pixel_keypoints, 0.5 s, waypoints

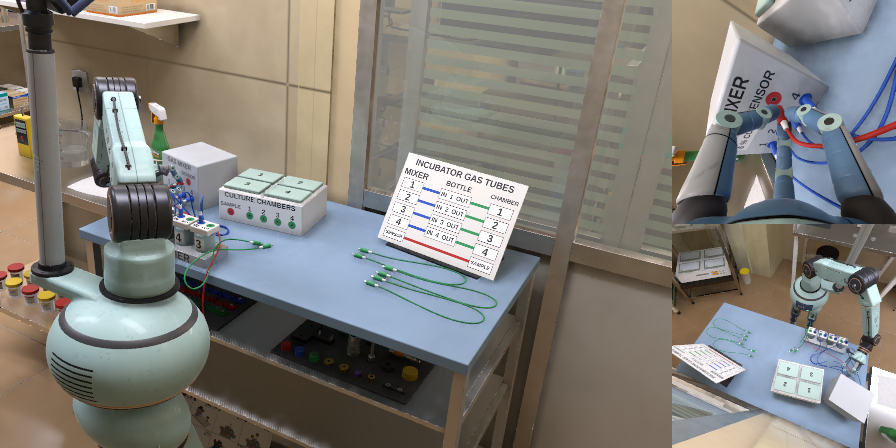R -491 -121 2138, 62 12 77, -32 94 12, 7, tips 0 -14 145, 8 5 145, -10 6 146. Base. Camera 897, 5 -91 -42

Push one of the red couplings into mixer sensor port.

R313430504347431503343447504t500512494i472491479m529487478
